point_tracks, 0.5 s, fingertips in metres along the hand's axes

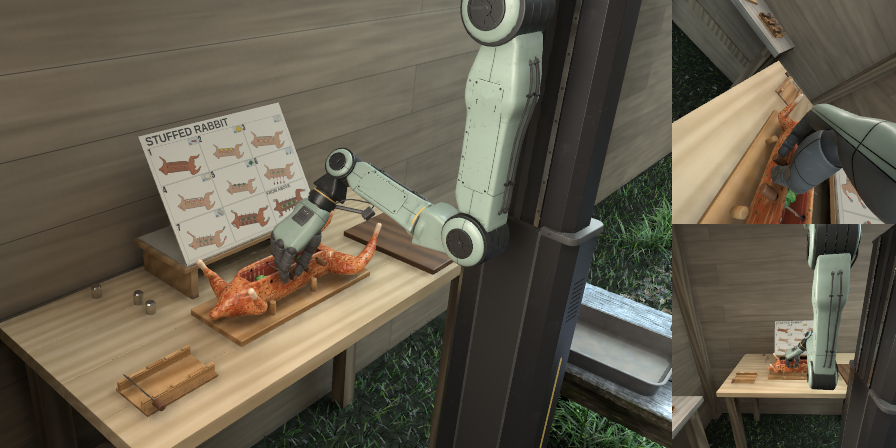R -99 108 1475, -22 80 56, -66 30 -69, 9, tips 20 36 148, 22 74 150, 8 54 76, -14 52 67. Base. Camera 839, 4 -90 -44
0: (300.9, 229.1, 1.408)
1: (294.8, 269.9, 1.485)
2: (285.6, 274.5, 1.465)
3 thumb: (0.020, 0.036, 0.148)
4 index: (0.022, 0.074, 0.150)
5 middle: (0.008, 0.054, 0.076)
6 ring: (-0.014, 0.052, 0.067)
base: (0.000, 0.000, 0.000)

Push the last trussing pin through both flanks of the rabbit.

0: (292.2, 217.5, 1.373)
1: (286.1, 259.9, 1.450)
2: (276.5, 264.7, 1.429)
3 thumb: (0.019, 0.035, 0.148)
4 index: (0.021, 0.076, 0.150)
5 middle: (0.008, 0.054, 0.083)
6 ring: (-0.014, 0.048, 0.076)
